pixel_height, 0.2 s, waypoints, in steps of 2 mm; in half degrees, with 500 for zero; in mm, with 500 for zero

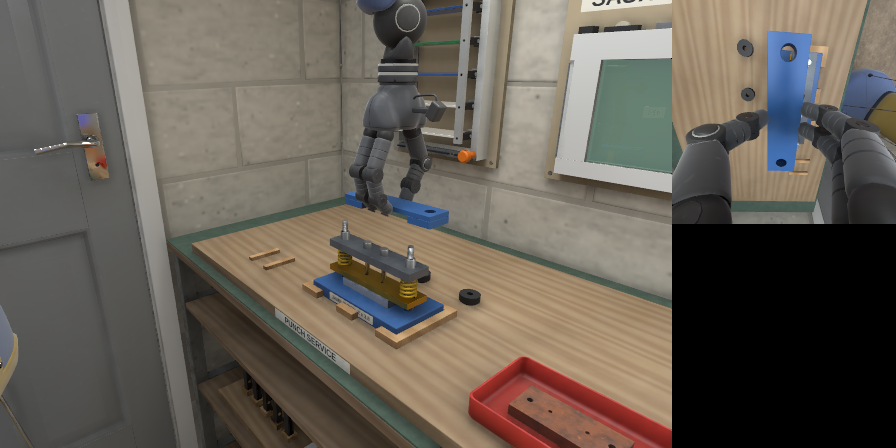R 89 205 699, -2 100 -2, -78 -2 -62, 38, tips 0 -30 176, 15 30 178, -15 30 178. Camera 1170, -1 34 94, 100 2 0

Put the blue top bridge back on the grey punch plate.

R380199483499500502485t500526490i500478493m500479494
